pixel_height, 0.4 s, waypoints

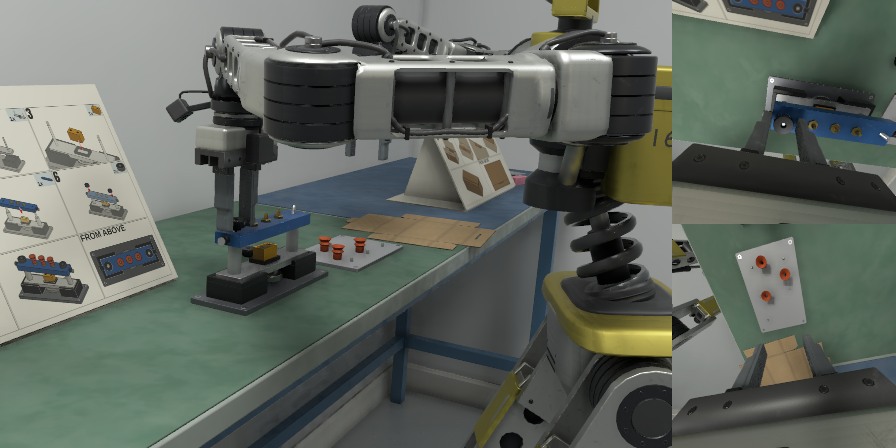R 61 164 1311, 0 100 0, -89 0 46, 51. L -117 218 974, 0 100 0, 51 0 86, 34. Base. Camera 331, 1 22 98, 100 -5 0

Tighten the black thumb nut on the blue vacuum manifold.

R366150167 L235218112501399500500 B500500500
